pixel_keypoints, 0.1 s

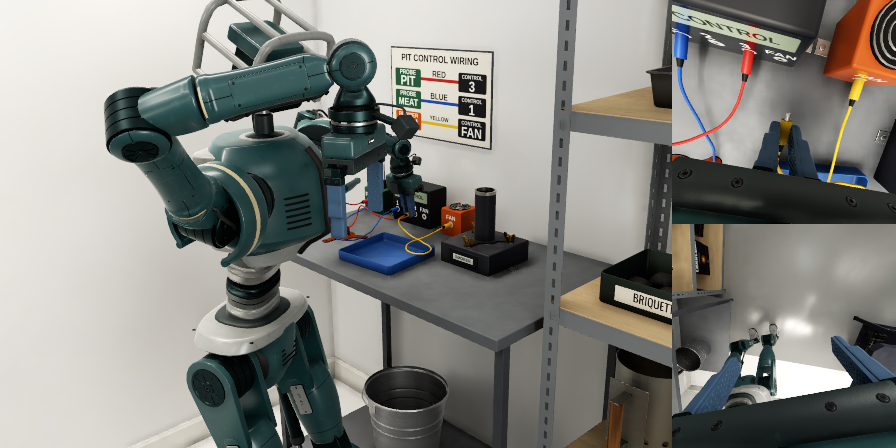R 31 -13 1006, 5 95 32, -45 31 -84, 110. L 223 -38 2176, 20 89 41, 63 20 -75, 12. Base. Camera 752, -5 -95 -32

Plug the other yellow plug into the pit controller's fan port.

R517359500 L570430514579484516574483512 B500500500
